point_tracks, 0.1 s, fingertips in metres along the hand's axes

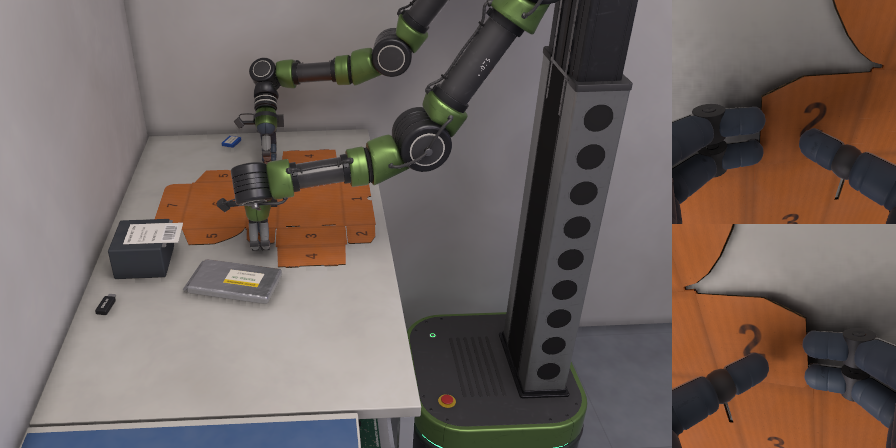R -180 -161 1885, 2 93 36, -3 -35 93, 21, tips 0 -18 129, 12 20 132, -12 20 132. L -167 33 1583, 1 72 70, -5 -70 72, 21, tips 0 18 130, 12 -20 132, -12 -20 132. Base. Camera 892, -2 -84 -54
0: (265.2, 118.9, 1.842)
1: (267.4, 165.2, 1.866)
2: (268.2, 161.0, 1.904)
3 thumb: (0.000, -0.018, 0.129)
4 index: (0.012, 0.020, 0.132)
5 middle: (-0.012, 0.020, 0.132)
10: (256.3, 198.1, 1.499)
11: (261.3, 231.2, 1.597)
12: (260.8, 244.0, 1.568)
13 thumb: (0.000, 0.018, 0.130)
14 index: (0.012, -0.020, 0.132)
15 middle: (-0.012, -0.020, 0.132)
base: (0.000, 0.000, 0.000)

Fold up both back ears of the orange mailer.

0: (264.6, 112.6, 1.812)
1: (267.0, 159.2, 1.843)
2: (267.8, 154.6, 1.878)
3 thumb: (0.000, -0.018, 0.130)
4 index: (0.012, 0.017, 0.131)
5 middle: (-0.012, 0.017, 0.130)
10: (256.3, 182.8, 1.501)
11: (261.3, 219.4, 1.595)
12: (260.7, 230.7, 1.566)
14 index: (0.012, -0.017, 0.131)
15 middle: (-0.012, -0.017, 0.131)
